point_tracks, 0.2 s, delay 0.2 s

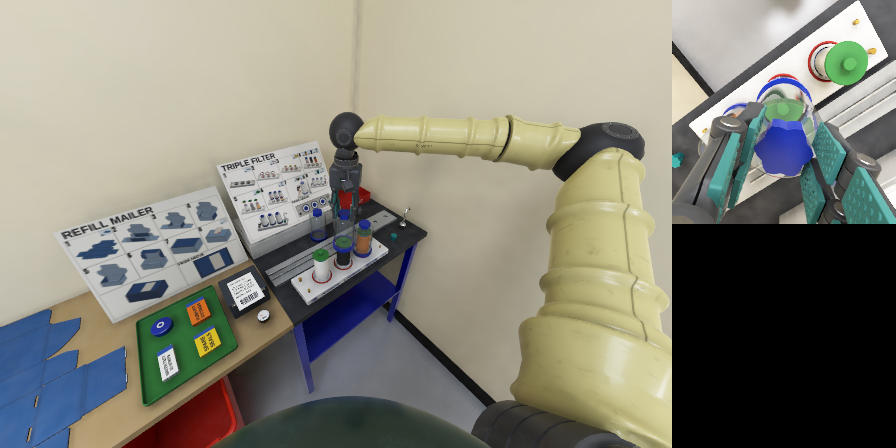R 26 -40 680, 0 78 63, -97 -15 19, 39. Base. Head -16 39. Camera 1464, 0 -78 -63
0: (344.8, 173.7, 0.605)
1: (353.2, 211.3, 0.674)
2: (334.2, 208.5, 0.686)
base: (0.000, 0.000, 0.000)
head: (-0.286, 0.679)

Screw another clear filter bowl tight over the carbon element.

0: (344.5, 197.0, 0.651)
1: (350.3, 229.6, 0.722)
2: (336.6, 227.4, 0.731)
